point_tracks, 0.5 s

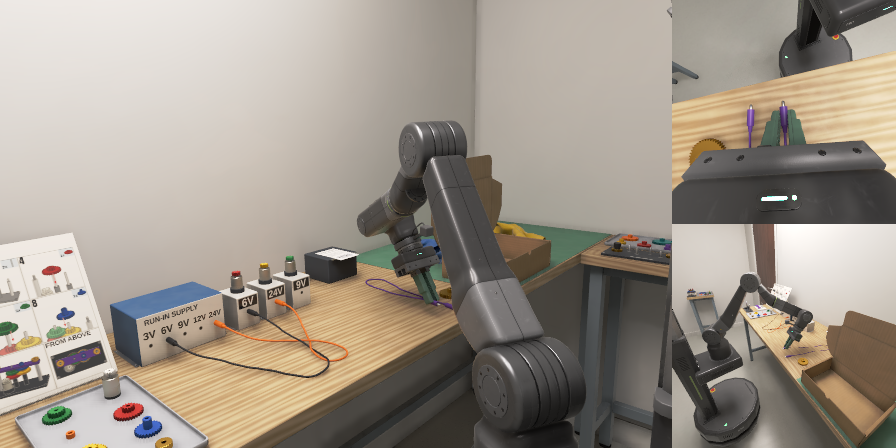R 231 179 1231, 36 90 -25, -80 16 -58, 10. Base. Camera 476, -4 -98 -20
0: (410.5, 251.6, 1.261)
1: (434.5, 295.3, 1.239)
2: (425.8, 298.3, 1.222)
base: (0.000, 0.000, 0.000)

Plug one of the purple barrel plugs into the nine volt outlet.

0: (389.8, 245.3, 1.223)
1: (416.7, 288.0, 1.217)
2: (413.1, 290.6, 1.201)
